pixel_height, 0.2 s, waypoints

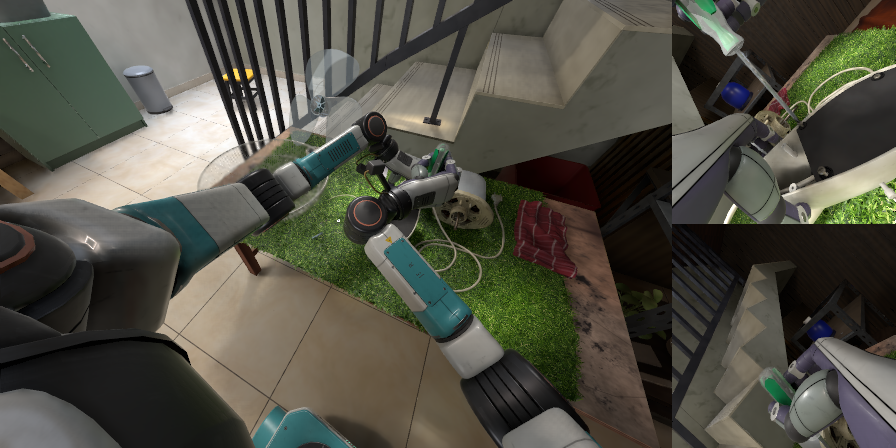R 215 271 400, 37 -4 93, 92 -13 -37, 8, tips 15 34 121, 21 59 122, 5 54 120, -12 56 118, -27 56 107. L 211 450 486, 24 97 8, -89 18 42, 70, tips 15 -7 122, 21 -96 121, 4 -89 123, -13 -87 119, -28 -88 105. Camera 544, 0 77 64, 100 0 0

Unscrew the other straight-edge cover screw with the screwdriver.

R439159267500496499492t500528486i499486496m500493496r500498499l500500500 L407193093500500500485t500486499i500505501m500507500r500502500l500500500
